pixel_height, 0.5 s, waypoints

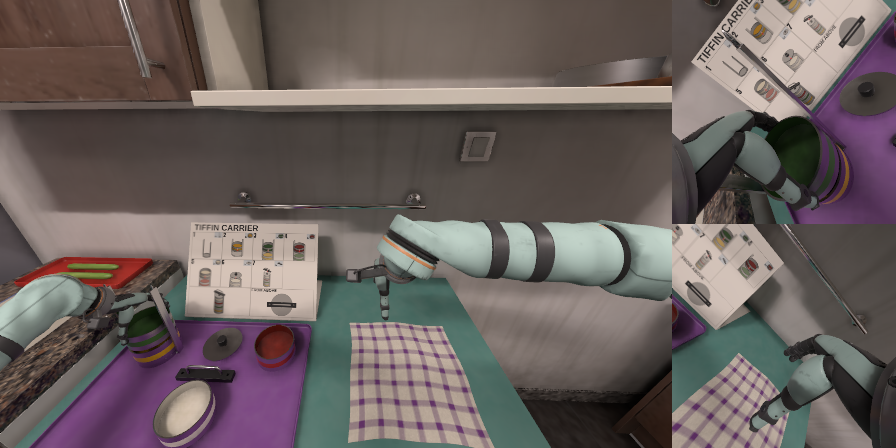R 92 332 352, 0 100 0, 4 0 100, 81, tips 13 -10 103, 18 89 104, 3 90 105. L -481 468 401, 2 100 -1, -20 0 -98, 81, tips 13 12 102, 18 -96 99, 4 -95 100. Base. Camera 577, 0 43 90, 100 1 0

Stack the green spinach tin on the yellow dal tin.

R380294246 L146325098501500500499t499495501i499504502m500502501 B500500500
